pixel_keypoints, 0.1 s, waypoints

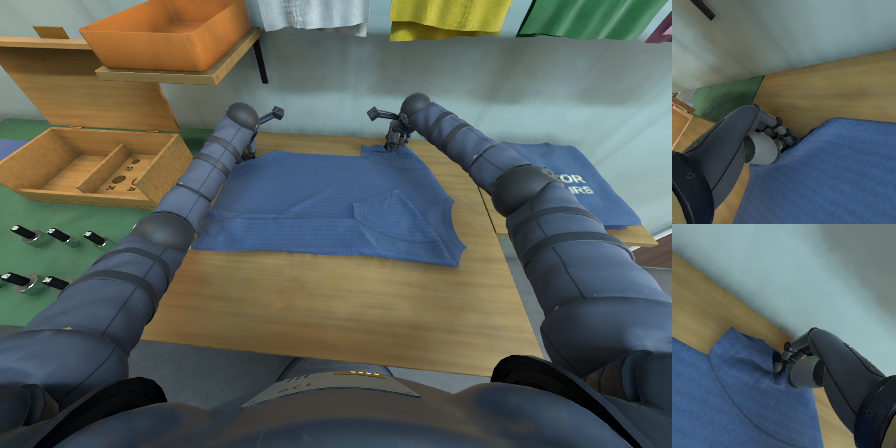R 190 -257 770, 0 56 83, 9 -82 56, 0, tips 16 60 115, 24 46 121, 4 57 124, -12 54 122, -28 56 109. L -276 -210 738, -2 57 82, 63 64 -43, 0, tips 15 -60 115, 23 -51 123, 4 -52 122, -13 -52 122, -27 -54 110. Base. Head -3 54. Camera 1291, 0 -58 -81

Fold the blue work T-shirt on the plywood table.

R562338504554391503554386503t504516488i495492496m501490495r500500500l500500500 L404355503417406502414402502t500515509i498499503m501500503r500505500l500505500 B500500501 E500500
